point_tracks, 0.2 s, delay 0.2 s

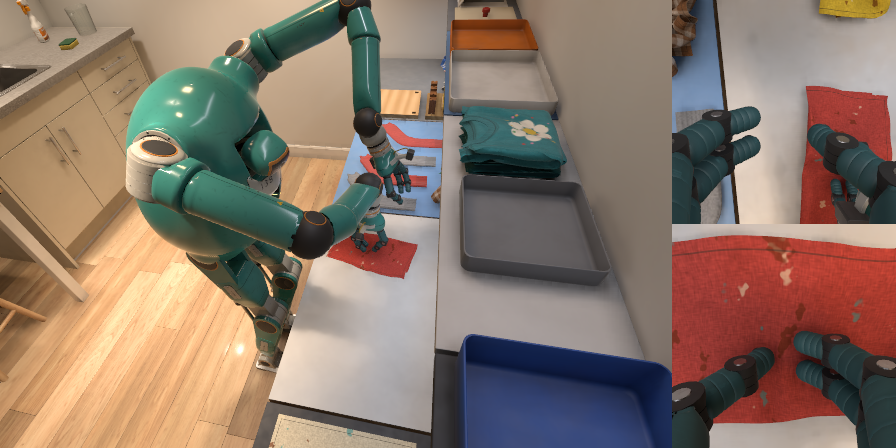R 102 68 1129, 8 70 71, -92 -21 32, 14, tips 0 -15 146, 12 15 147, -12 16 147. L 187 -86 1066, 46 72 52, -37 68 -63, 32, tips 0 25 146, 12 -24 146, -12 -24 147. Base. Camera 877, -7 -70 -71
0: (368.2, 217.1, 1.044)
1: (374.2, 246.8, 1.124)
2: (363.5, 244.2, 1.135)
3: (0.000, -0.015, 0.146)
4: (0.012, 0.015, 0.147)
5: (-0.012, 0.016, 0.147)
10: (384.2, 158.5, 1.004)
11: (398.1, 198.7, 1.050)
12: (402.9, 187.0, 1.083)
13: (0.000, 0.025, 0.146)
14: (0.012, -0.024, 0.146)
15: (-0.012, -0.024, 0.147)
base: (0.000, 0.000, 0.000)

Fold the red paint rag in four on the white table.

0: (368.2, 217.1, 1.044)
1: (372.0, 246.3, 1.126)
2: (365.7, 244.8, 1.132)
3: (0.000, -0.007, 0.146)
4: (0.012, 0.007, 0.147)
5: (-0.012, 0.008, 0.147)
10: (384.2, 158.5, 1.004)
11: (398.1, 198.7, 1.050)
12: (402.9, 187.1, 1.083)
14: (0.012, -0.025, 0.147)
